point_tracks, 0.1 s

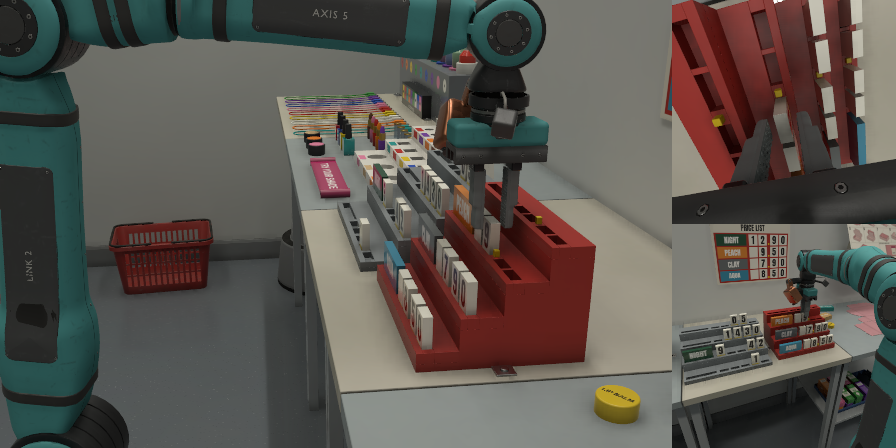R 192 -8 931, 1 95 31, -99 4 -10, 26. Camera 432, -1 -95 -31
0: (496.6, 119.5, 0.894)
1: (509.1, 215.8, 0.933)
2: (472.8, 217.3, 0.929)

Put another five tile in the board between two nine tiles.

0: (495.9, 86.3, 0.910)
1: (508.4, 182.2, 0.950)
2: (472.7, 183.6, 0.945)
